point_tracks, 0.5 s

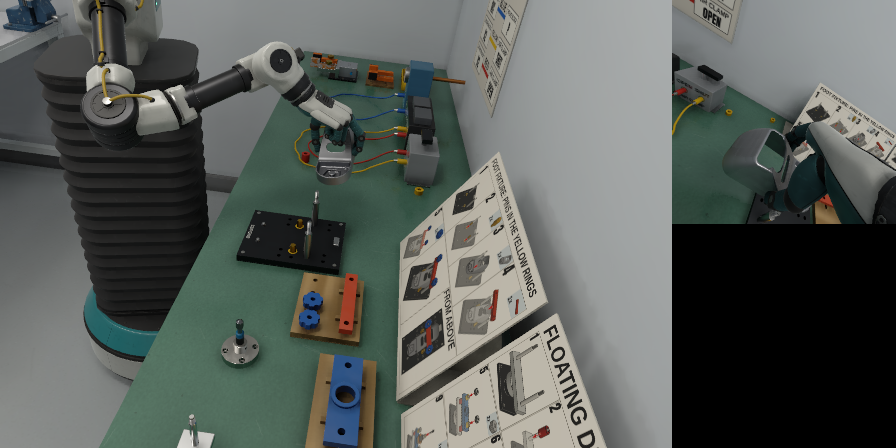R 1 -167 1067, 7 74 66, 98 6 -17, 66, tips 15 6 125, 24 87 125, 6 87 125, -10 43 56, -22 41 51. Base. Camera 1511, 10 -80 -59
0: (331.6, 95.5, 0.987)
1: (316.4, 145.5, 1.074)
2: (355.2, 146.9, 1.060)
3: (0.015, 0.006, 0.125)
4: (0.024, 0.087, 0.125)
5: (0.006, 0.087, 0.125)
6: (-0.010, 0.043, 0.056)
7: (-0.022, 0.041, 0.051)
base: (0.000, 0.000, 0.000)

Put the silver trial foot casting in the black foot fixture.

0: (302.9, 104.9, 0.954)
1: (303.5, 151.4, 1.053)
2: (324.3, 162.6, 1.008)
3: (0.017, 0.037, 0.120)
4: (0.023, 0.072, 0.124)
5: (0.006, 0.072, 0.123)
6: (-0.010, 0.043, 0.055)
7: (-0.021, 0.041, 0.051)
